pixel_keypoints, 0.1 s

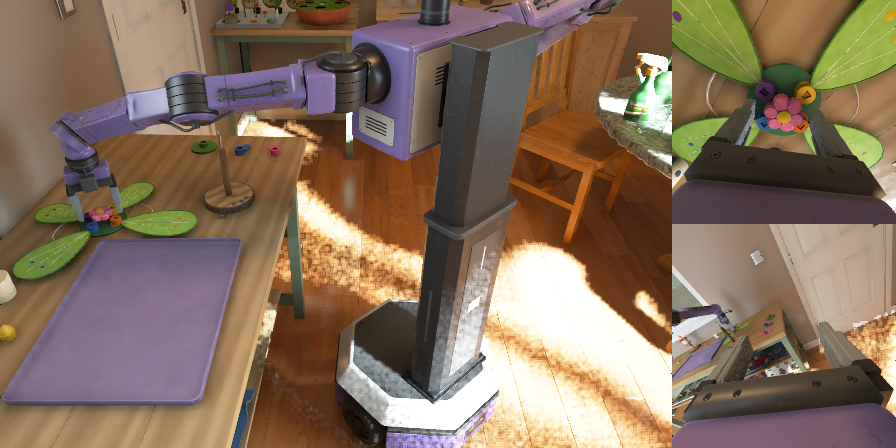R 321 -490 1568, -99 1 13, 12 -32 94, 94. L -577 -33 1248, 1 82 58, 92 -24 32, 77. Base. Camera 1507, -1 -81 -58

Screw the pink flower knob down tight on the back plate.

R643258500 L251415502286468509246490494 B500500500
